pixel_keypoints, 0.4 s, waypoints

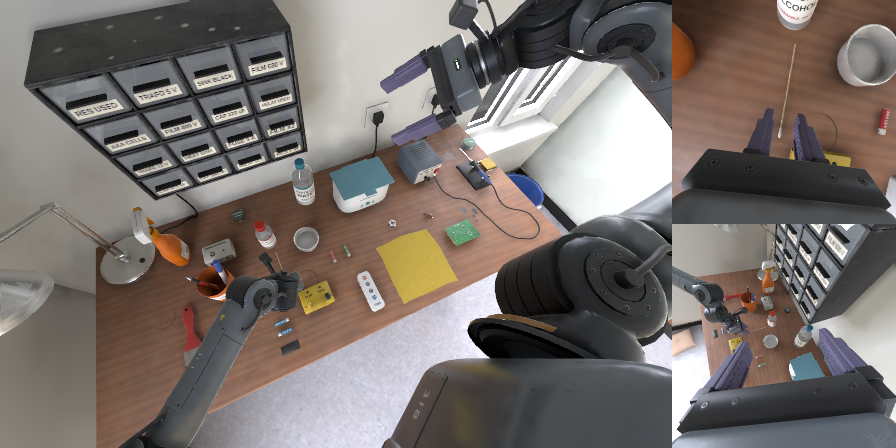R 102 -196 440, -78 24 58, -14 -97 21, 94. L -154 175 775, -16 10 98, 91 -36 19, 30. Base. Camera 808, 0 -46 -89

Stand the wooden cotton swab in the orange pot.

L448596536458582530442592531 B500500500
